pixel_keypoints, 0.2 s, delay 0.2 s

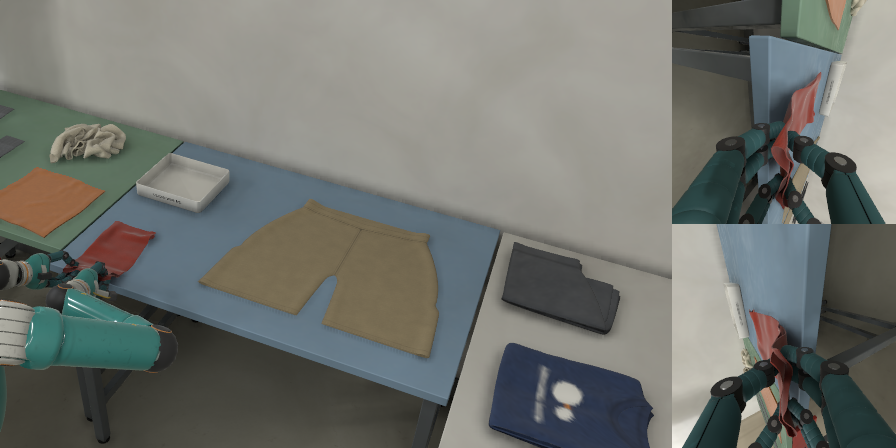R -597 136 1832, 6 -15 99, -22 96 16, 0, tips 0 -8 147, 12 5 148, -12 5 147. L -683 114 1852, 45 -3 89, 23 -96 -14, 0, tips 0 8 147, 12 -6 148, -12 -8 148. Base. Camera 2093, 9 -80 -60

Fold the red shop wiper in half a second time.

R253565496270558498268569496t500516492i500486493m500489495 L202542497240543499237558496t500482491i500513494m500515493 B500500500
